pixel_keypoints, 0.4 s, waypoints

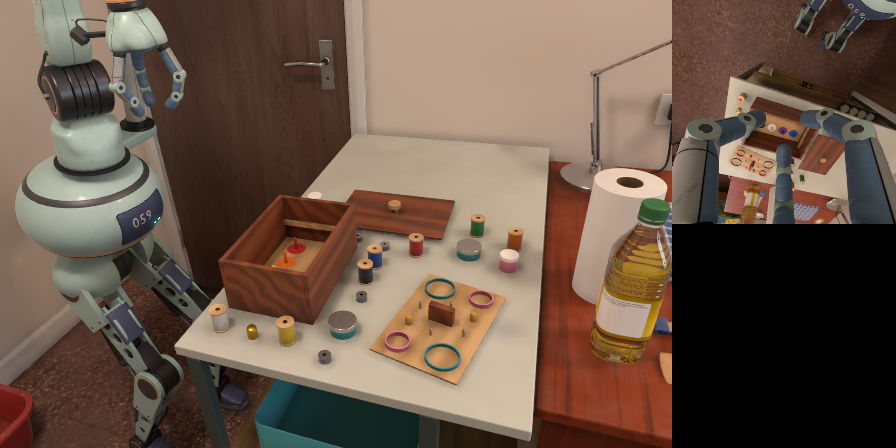R -309 -204 888, 7 85 52, 52 -47 71, 42, tips 0 -30 146, 25 14 146, -25 14 146. Base. Camera 1426, -7 -85 -52

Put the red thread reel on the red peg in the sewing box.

R297207499301328497331309501t500499500i502501501m498501501 B581556522
